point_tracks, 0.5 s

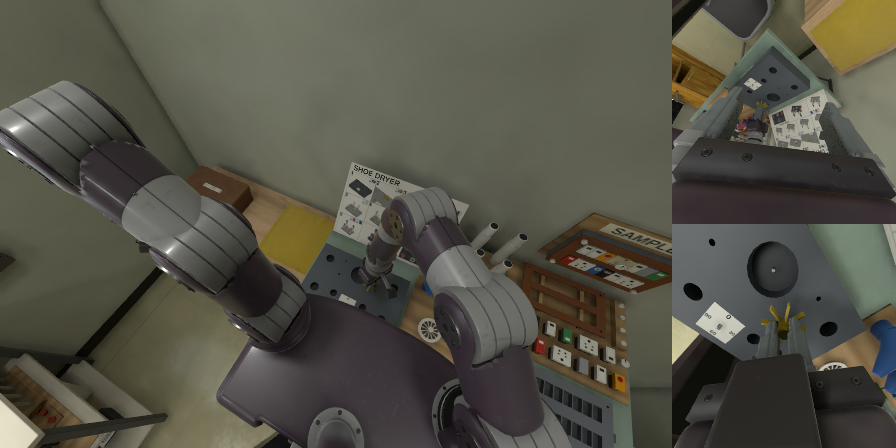R 119 189 884, 1 53 85, 84 -46 28, 15. L -296 62 685, 44 42 79, -14 -84 53, 94. Base. Camera 967, 0 -53 -85
0: (375.5, 266.1, 0.782)
1: (366.8, 283.0, 0.879)
2: (375.2, 277.6, 0.888)
10: (176.9, 227.9, 0.590)
11: (221.3, 228.1, 0.715)
12: (217.5, 267.7, 0.655)
base: (0.000, 0.000, 0.000)

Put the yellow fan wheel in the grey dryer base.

0: (362.7, 253.8, 0.826)
1: (357.5, 270.1, 0.925)
2: (361.8, 266.6, 0.932)
10: (176.9, 227.8, 0.589)
11: (221.3, 228.1, 0.714)
12: (217.5, 267.7, 0.654)
